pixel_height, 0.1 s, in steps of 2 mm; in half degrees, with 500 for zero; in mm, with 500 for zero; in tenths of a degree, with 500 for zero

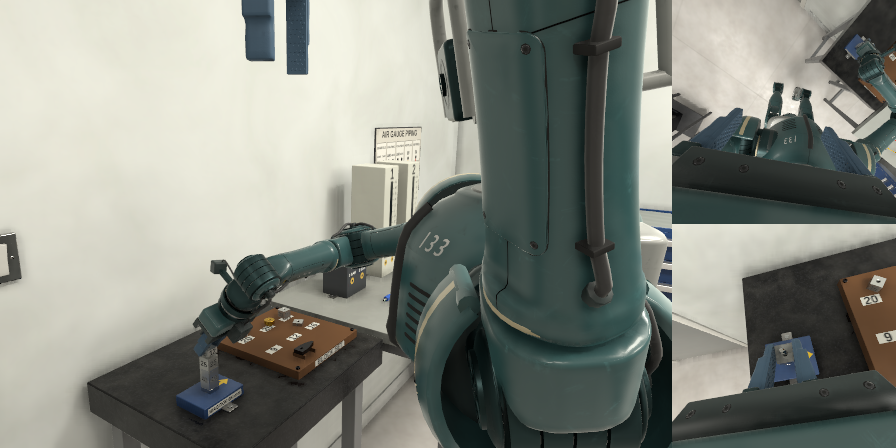R -238 423 810, -53 78 35, 54 -1 84, 23. L -48 -53 427, 0 100 0, 15 0 99, 110. Base. Camera 1389, 0 22 97, 100 -1 0

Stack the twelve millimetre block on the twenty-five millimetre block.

R207346481500500500477 L281053721 B500500500
